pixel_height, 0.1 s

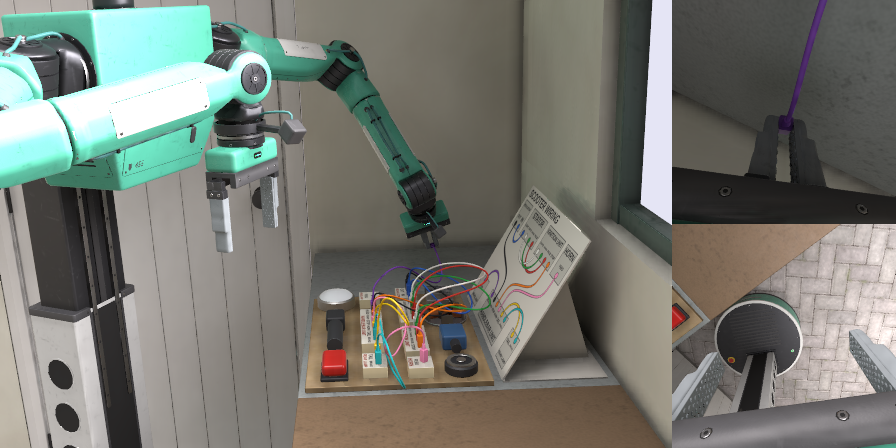R -136 296 1028, 0 100 0, -43 0 -90, 110. L 211 594 1877, 21 80 57, -96 29 -4, 11. Base. Camera 671, -1 27 96, 100 5 0

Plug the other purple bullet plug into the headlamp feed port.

R247229376500500500500 L427232105478470486489 B500500500
